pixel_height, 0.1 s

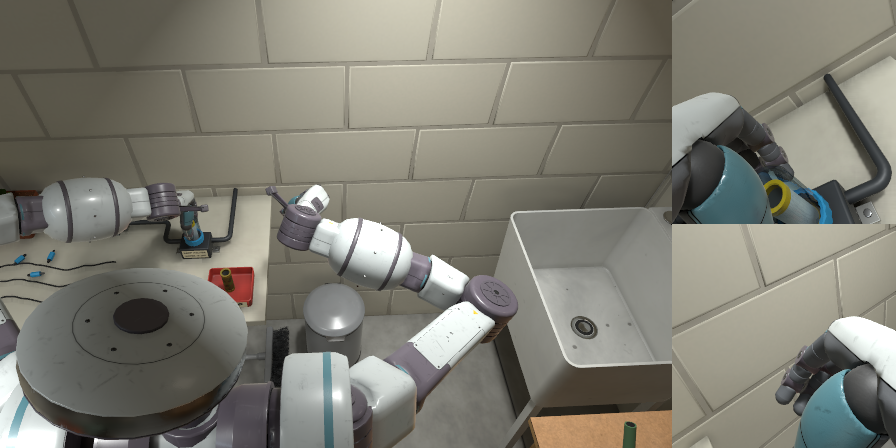R -104 955 906, -46 72 52, 75 -1 67, 48, tips 21 23 153, 30 92 154, 6 92 154. L -426 1089 943, -1 100 -1, 16 -1 -99, 42, tips 21 -26 153, 31 -89 155, 6 -89 154. Base. Camera 1205, 0 75 66, 100 0 0

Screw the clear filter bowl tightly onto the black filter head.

R295204249500500500499t500500500i500500500m500499500 L190225116501543498485t504464489i499525493m501512496 B500500500
